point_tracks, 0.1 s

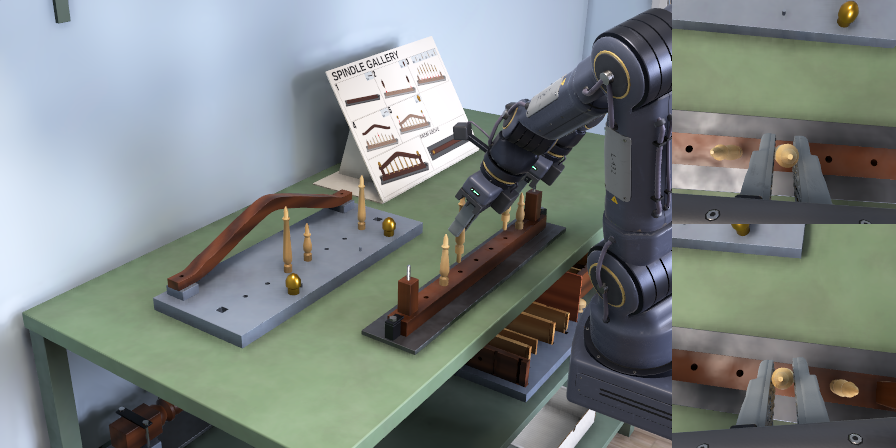R 309 -43 1563, -45 70 56, 43 -38 82, 14. L 207 3 1438, -39 66 64, 61 -33 72, 14. Base. Camera 725, -1 -91 -42
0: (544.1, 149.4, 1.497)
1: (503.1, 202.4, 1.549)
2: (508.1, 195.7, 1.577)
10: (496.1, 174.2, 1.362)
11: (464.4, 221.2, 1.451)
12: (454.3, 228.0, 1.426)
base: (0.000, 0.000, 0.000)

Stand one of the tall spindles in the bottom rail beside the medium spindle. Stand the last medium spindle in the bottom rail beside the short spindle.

0: (545.2, 153.6, 1.499)
1: (505.3, 205.0, 1.557)
2: (508.3, 201.0, 1.574)
10: (497.9, 179.5, 1.367)
11: (464.5, 227.5, 1.450)
12: (458.5, 231.6, 1.436)
